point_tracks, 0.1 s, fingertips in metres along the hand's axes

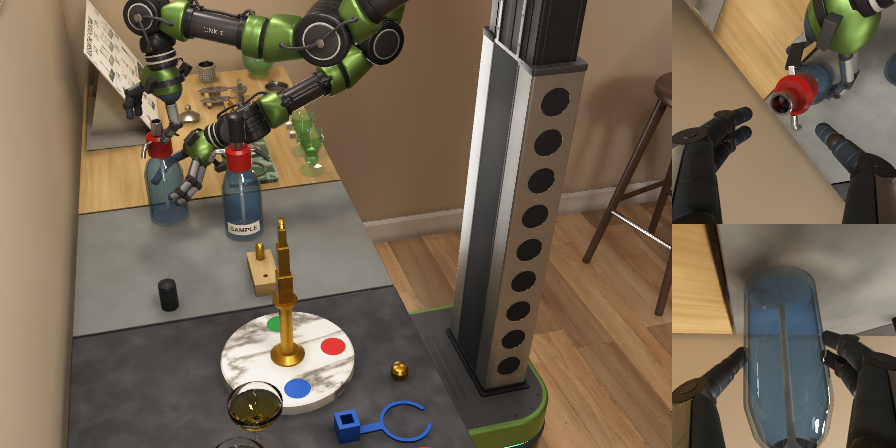R -373 -81 1664, -64 76 -8, 61 45 -65, 76, tips 0 -46 145, 12 47 146, -12 46 146. L -382 -205 1545, -37 65 66, 75 63 -19, 70, tips 0 44 145, 12 -43 147, -12 -44 146. Base. Camera 951, 0 -82 -57
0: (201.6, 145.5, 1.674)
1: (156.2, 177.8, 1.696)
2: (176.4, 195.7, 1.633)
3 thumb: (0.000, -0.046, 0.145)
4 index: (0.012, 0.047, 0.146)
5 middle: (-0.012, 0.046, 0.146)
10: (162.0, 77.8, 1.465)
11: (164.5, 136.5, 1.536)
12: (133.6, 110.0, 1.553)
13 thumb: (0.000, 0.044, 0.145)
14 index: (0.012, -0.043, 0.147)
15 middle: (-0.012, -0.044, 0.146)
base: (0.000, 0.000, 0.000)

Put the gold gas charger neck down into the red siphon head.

0: (201.6, 145.1, 1.673)
1: (157.7, 178.7, 1.690)
2: (174.7, 193.9, 1.637)
3 thumb: (0.000, -0.017, 0.141)
4 index: (0.012, 0.022, 0.143)
5 middle: (-0.012, 0.022, 0.143)
10: (152.7, 92.9, 1.415)
11: (142.6, 153.7, 1.473)
12: (113.2, 121.6, 1.488)
